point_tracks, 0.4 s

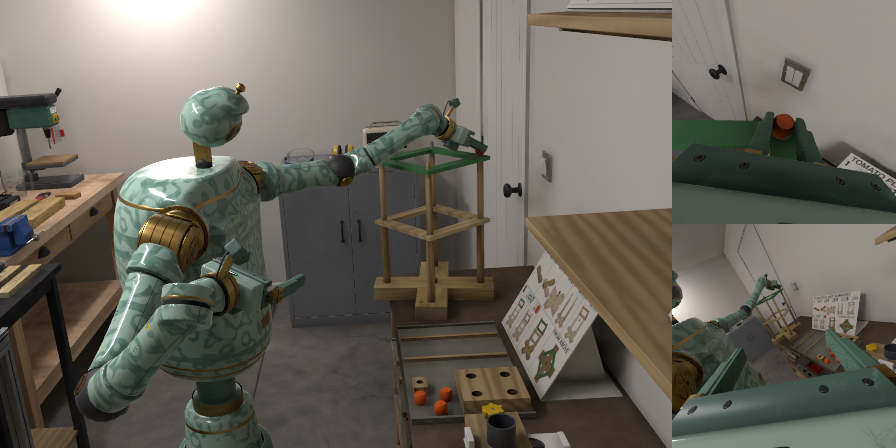R -114 78 1205, 52 -22 82, 83 32 -45, 110. L 432 -233 2087, 82 32 47, 40 26 -88, 29. Base. Camera 911, -7 -95 -30
0: (224.5, 288.4, 1.107)
1: (240.8, 255.1, 1.234)
2: (300.0, 281.4, 1.176)
10: (448.6, 130.3, 2.030)
11: (483.1, 147.0, 2.065)
12: (473.7, 144.3, 2.108)
base: (0.000, 0.000, 0.000)

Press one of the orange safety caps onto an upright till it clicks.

0: (224.0, 288.6, 1.106)
1: (240.3, 255.2, 1.234)
2: (299.6, 281.5, 1.176)
10: (448.3, 128.8, 2.028)
11: (481.8, 145.2, 2.068)
12: (474.3, 143.1, 2.102)
